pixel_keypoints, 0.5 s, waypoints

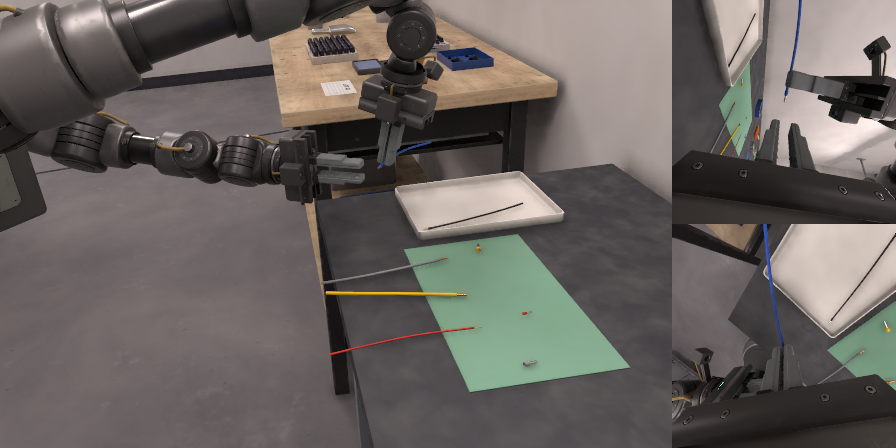R 84 -112 996, -13 83 55, 86 37 -35, 2. L 31 -84 959, 92 11 -37, -8 -88 -46, 14. Camera 494, -8 -88 -46

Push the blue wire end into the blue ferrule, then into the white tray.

R585343520581435525588442520 L451412500
